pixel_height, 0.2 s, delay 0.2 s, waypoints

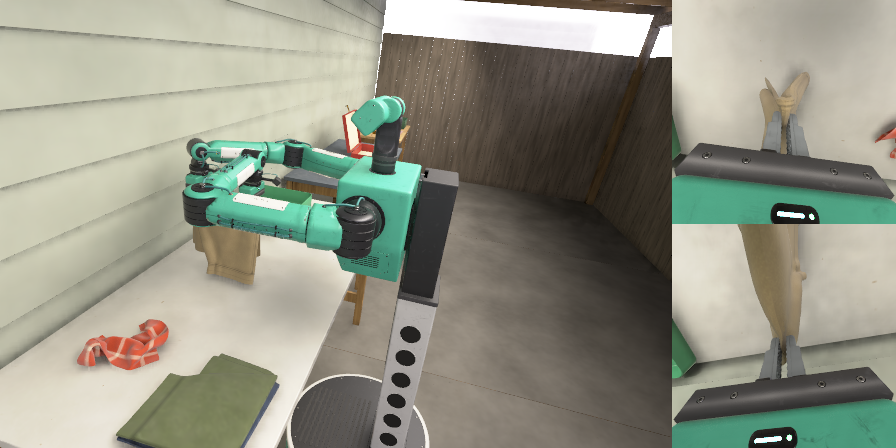R -458 578 1398, 0 100 0, -26 0 -96, 8. L -254 581 1340, 0 100 1, -28 1 -96, 8. Base. Camera 845, 4 40 92, 100 -10 0

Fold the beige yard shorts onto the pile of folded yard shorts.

R202196297500500499498 L254207294499500500501 B501500500
